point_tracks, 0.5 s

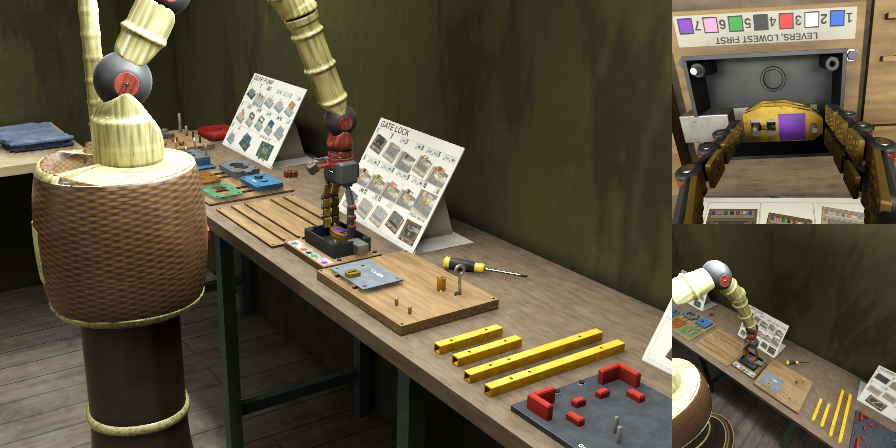R 12 5 2236, 1 94 33, -50 -28 82, 86. Base. Camera 801, -1 -94 -33
0: (339.5, 180.2, 2.196)
1: (350.2, 230.7, 2.193)
2: (329.6, 219.1, 2.279)
base: (0.000, 0.000, 0.000)

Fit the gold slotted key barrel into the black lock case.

0: (340.6, 174.9, 2.187)
1: (347.2, 223.4, 2.200)
2: (334.3, 216.2, 2.254)
